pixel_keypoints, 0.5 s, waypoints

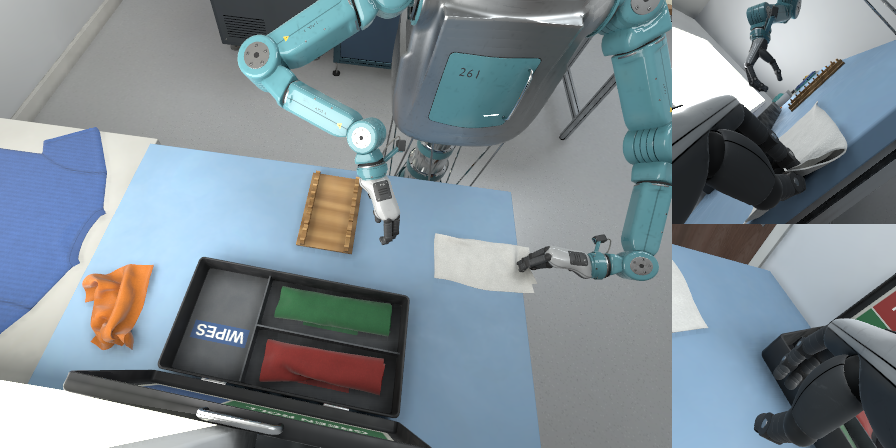R 110 8 808, 1 58 82, 29 78 -55, 39, tips 15 20 124, 21 74 126, 4 74 126. L 484 106 886, -58 32 75, 81 36 47, 0, tips 15 -35 124, 20 -49 125, 3 -46 124. Base. Camera 1683, 3 -46 -89

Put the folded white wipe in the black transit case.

R551454500541487502551520497t500500500i500500500m500500500 L755468255706513293697514289t502482494i500515493m501505498
